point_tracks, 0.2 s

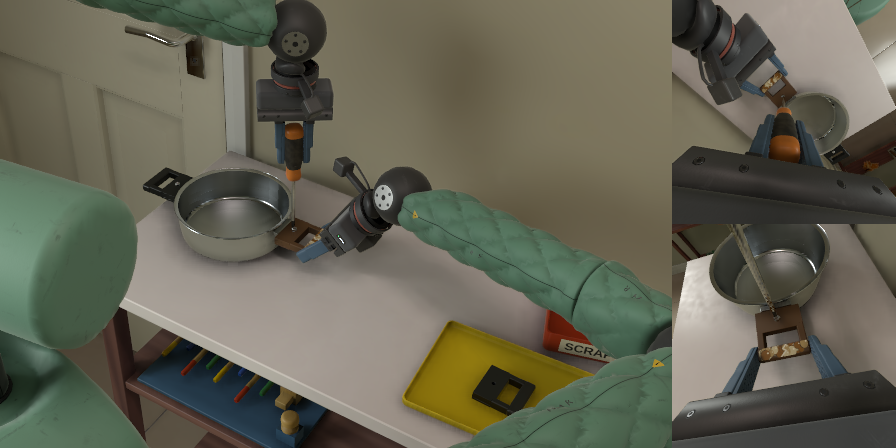R -30 30 1444, -62 34 71, 50 -52 69, 66. L -66 -109 1361, -4 78 62, -99 3 -11, 28. Base. Camera 972, 4 -78 -62
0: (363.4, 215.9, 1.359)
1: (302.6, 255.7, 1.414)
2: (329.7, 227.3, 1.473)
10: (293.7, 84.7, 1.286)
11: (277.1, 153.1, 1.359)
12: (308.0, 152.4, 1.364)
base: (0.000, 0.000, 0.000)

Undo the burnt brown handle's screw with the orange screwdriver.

0: (363.5, 216.1, 1.359)
1: (304.2, 254.0, 1.417)
2: (328.2, 228.9, 1.470)
10: (295.3, 84.9, 1.288)
11: (287.7, 151.3, 1.365)
12: (299.5, 154.5, 1.360)
